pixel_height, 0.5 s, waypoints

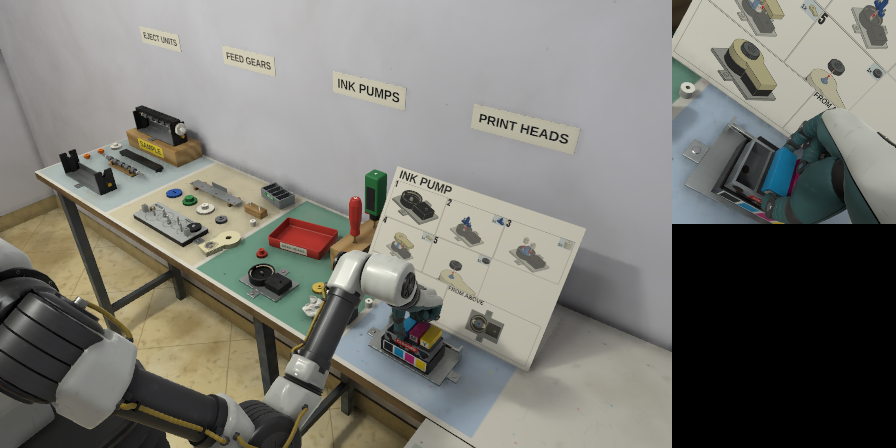R 133 727 722, 0 100 0, 64 0 77, 27, tips 15 20 125, 15 80 126, 6 44 74, -10 40 66, -21 39 59. Base. Camera 803, -1 55 83, 100 2 0

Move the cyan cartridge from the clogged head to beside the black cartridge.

R409320087500500499482t505543482i507451481m500500494r500500495l501501495 B500500500
